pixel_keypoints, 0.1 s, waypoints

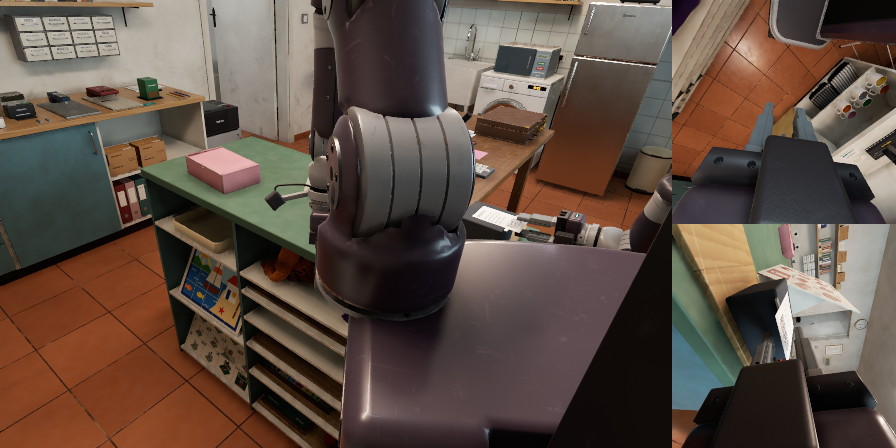R 445 3 961, -78 -22 59, -6 -91 -41, 30. L -20 90 684, -7 96 28, -6 28 -96, 30. Base. Camera 551, 4 -87 -50

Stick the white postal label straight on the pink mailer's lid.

R741518500684506493684495506 L492476499486587500489569500
